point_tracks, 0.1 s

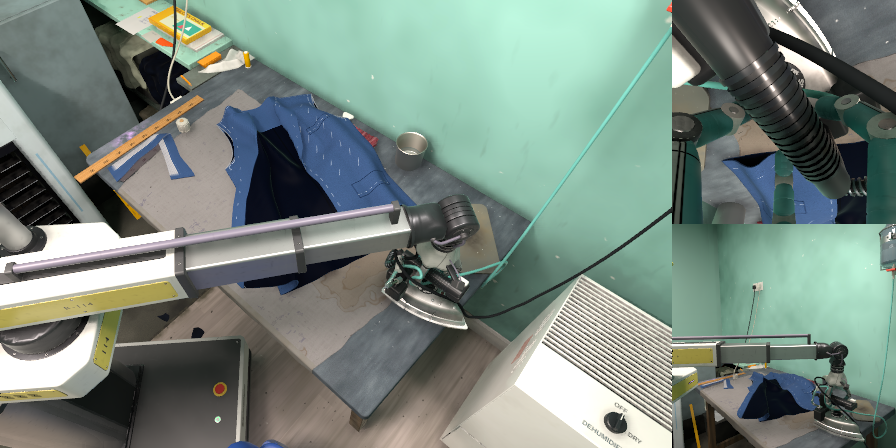R 222 109 1043, -4 49 87, -98 -19 6, 56, tips 0 -35 147, 33 19 147, -31 18 147. Camera 1840, 1 -56 -83
0: (439.3, 246.0, 0.938)
1: (442.6, 271.0, 1.040)
2: (411.4, 265.0, 1.045)
3: (0.000, -0.035, 0.147)
4: (0.033, 0.019, 0.147)
5: (-0.031, 0.018, 0.147)

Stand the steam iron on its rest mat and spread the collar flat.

0: (438.2, 249.4, 0.934)
1: (441.4, 271.9, 1.038)
2: (413.9, 267.4, 1.043)
3: (0.000, -0.029, 0.147)
4: (0.029, 0.016, 0.147)
5: (-0.026, 0.015, 0.147)
